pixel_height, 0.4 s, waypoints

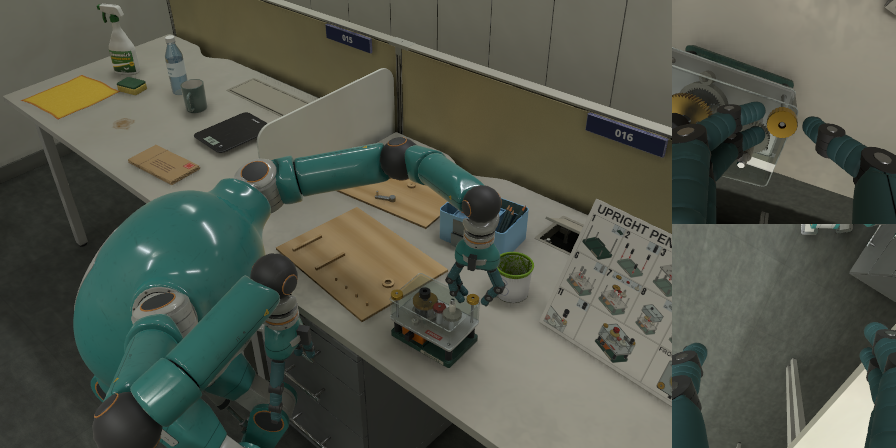R -146 970 874, 0 100 0, 28 0 96, 126, tips 0 -75 146, 12 74 147, -12 74 147. L 213 1062 1164, -2 100 0, 90 2 -44, 31, tips 0 24 145, 12 -23 147, -12 -24 146. Base. Camera 1196, -4 59 81, 100 7 0

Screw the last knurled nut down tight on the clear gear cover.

R290380225 L473295134500500500490t500494500i500505500m500505500 B500500500
